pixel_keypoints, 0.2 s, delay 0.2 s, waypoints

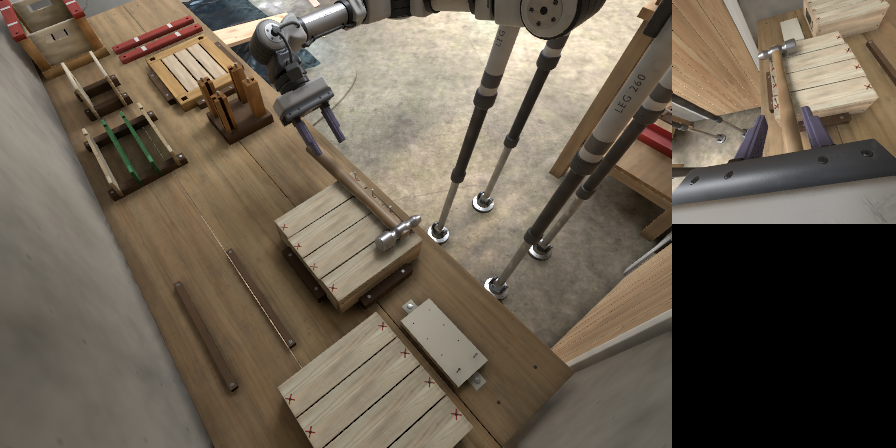R -16 -164 762, 51 85 14, -80 53 -28, 48. Base. Camera 686, -7 -54 -84

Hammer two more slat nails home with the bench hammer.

R468334537510397537485420537 B500500500
